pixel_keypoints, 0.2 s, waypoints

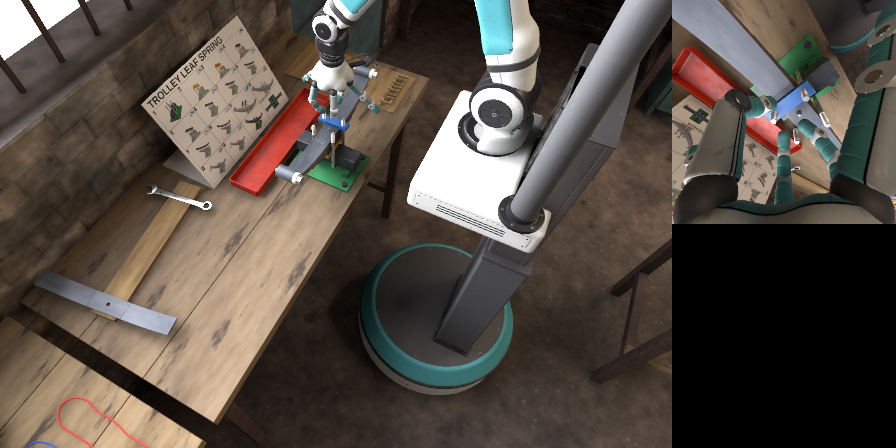R -8 -319 1230, 0 52 85, -54 72 -44, 38, tips 0 -28 147, 113 -37 129, 16 22 147, -16 22 146, -113 -37 129. Base. Camera 1923, 0 -53 -85

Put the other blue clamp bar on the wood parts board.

R496277504502319506490343502i500499500m500500500r499501499l501500501 B500500500
